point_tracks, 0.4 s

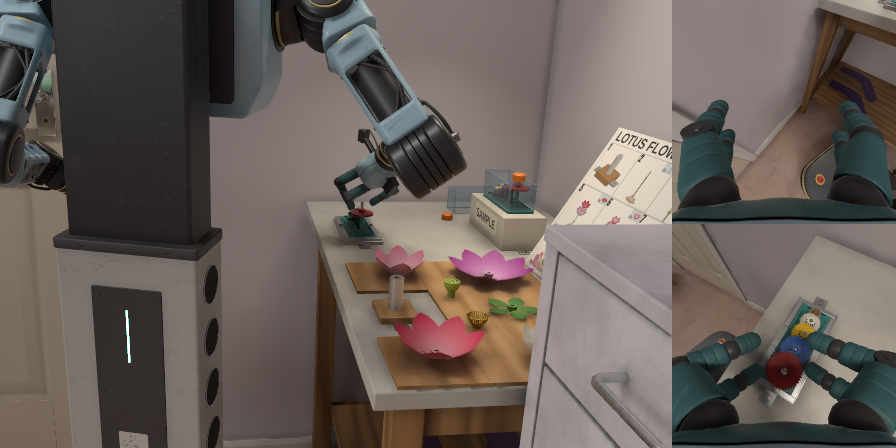R 40 -49 1418, -43 55 71, 79 -15 60, 41, tips 19 -28 113, 19 28 113, -19 29 113, -19 -29 113. L -444 -29 1465, 55 40 73, 72 23 -66, 112, tips 19 66 131, 19 -66 131, -19 -66 131, -19 66 131. Base. Camera 1218, 4 -96 -29
0: (382.7, 163.3, 1.333)
1: (343.1, 201.0, 1.400)
2: (365.7, 197.1, 1.436)
3: (0.019, -0.028, 0.113)
4: (0.019, 0.028, 0.113)
5: (-0.019, 0.029, 0.113)
6: (-0.019, -0.029, 0.113)
10: (80.0, 184.7, 1.377)
11: (142.8, 216.4, 1.422)
12: (110.8, 203.1, 1.509)
13: (0.019, 0.066, 0.131)
14: (0.019, -0.066, 0.131)
15: (-0.019, -0.066, 0.131)
16: (-0.019, 0.066, 0.131)
base: (0.000, 0.000, 0.000)

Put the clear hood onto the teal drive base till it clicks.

0: (402.8, 154.8, 1.286)
1: (360.4, 190.6, 1.360)
2: (384.3, 187.2, 1.394)
3: (0.019, -0.029, 0.113)
4: (0.019, 0.029, 0.113)
5: (-0.019, 0.029, 0.114)
